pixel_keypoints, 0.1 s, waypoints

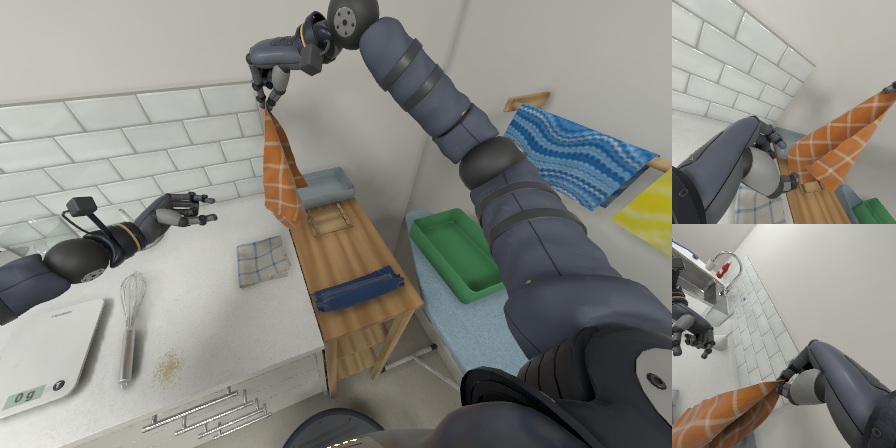R -142 -243 471, -35 42 84, -89 -43 -16, 0, tips 13 41 125, 17 50 125, 6 45 63, -10 43 56, -22 41 51. L -287 -34 534, 86 -5 50, 39 70 -60, 25, tips 15 -19 124, 15 -75 125, 6 -43 74, -10 -40 66, -21 -39 60. Base. Head -20 46. Camera 1493, 0 -70 -72

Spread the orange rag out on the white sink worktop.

R436230507430329495420322490t505526489i505476489m500500500r500500500l500500500 L307483515373494502373471512t500500500i501499500m500500499r500499499l500500499 B500500500 E499500
